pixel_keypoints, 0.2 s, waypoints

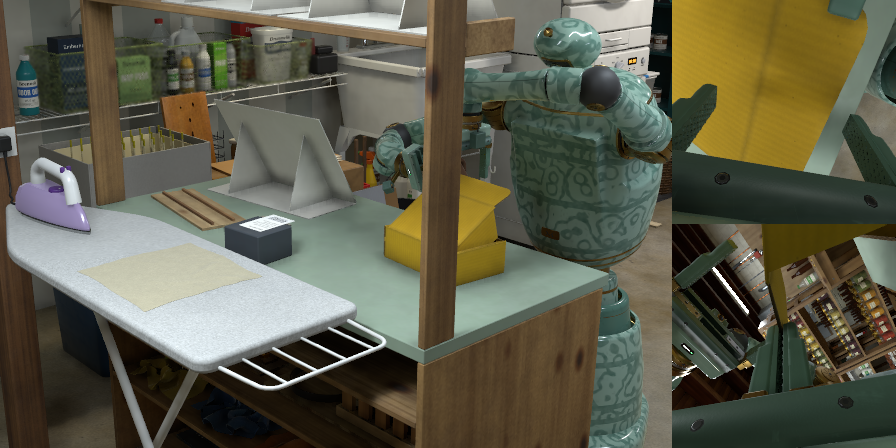R 264 -115 2345, 60 25 -76, 28 82 49, 2. L 300 -109 2258, 1 95 32, 79 -21 58, 110. Base. Camera 1614, 0 -95 -31

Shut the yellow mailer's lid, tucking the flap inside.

R575412500608424501609431499 L629374504647442504607456504 B500500500
